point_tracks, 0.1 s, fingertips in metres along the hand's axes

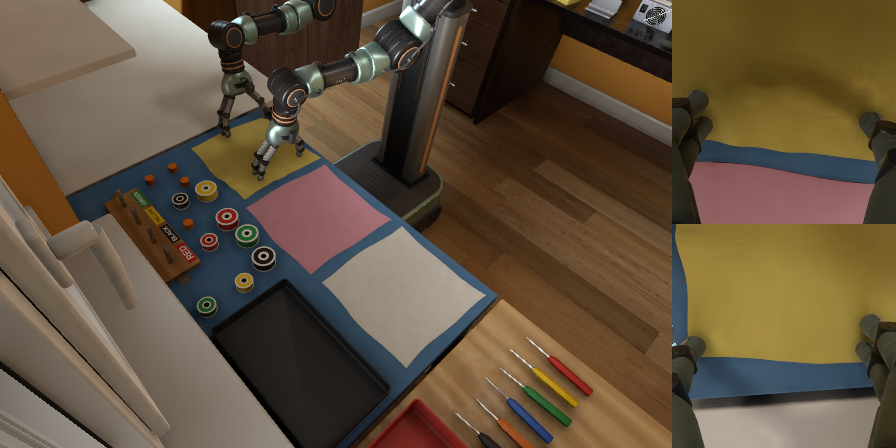R -256 -287 1278, 9 80 60, -73 46 -50, 122, tips 0 -72 145, 12 67 147, -12 67 147. L -149 -161 1181, -18 59 79, 73 -46 51, 119, tips 0 70 146, 12 -66 147, -12 -67 147. Base. Camera 837, 5 -63 -77
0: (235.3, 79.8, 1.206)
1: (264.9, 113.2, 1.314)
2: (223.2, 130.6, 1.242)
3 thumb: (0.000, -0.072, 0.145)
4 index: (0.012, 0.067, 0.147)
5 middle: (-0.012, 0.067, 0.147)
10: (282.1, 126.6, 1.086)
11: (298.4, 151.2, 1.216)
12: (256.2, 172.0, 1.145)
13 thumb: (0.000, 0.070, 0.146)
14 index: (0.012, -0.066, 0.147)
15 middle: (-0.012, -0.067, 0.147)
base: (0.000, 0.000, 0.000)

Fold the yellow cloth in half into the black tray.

0: (233.9, 77.9, 1.200)
1: (261.1, 112.7, 1.302)
2: (224.7, 127.7, 1.240)
3 thumb: (0.000, -0.060, 0.145)
4 index: (0.012, 0.056, 0.146)
5 middle: (-0.012, 0.057, 0.146)
10: (280.7, 124.8, 1.080)
11: (294.7, 151.0, 1.205)
12: (257.7, 169.1, 1.143)
13 thumb: (0.000, 0.059, 0.146)
14 index: (0.012, -0.055, 0.146)
15 middle: (-0.012, -0.057, 0.146)
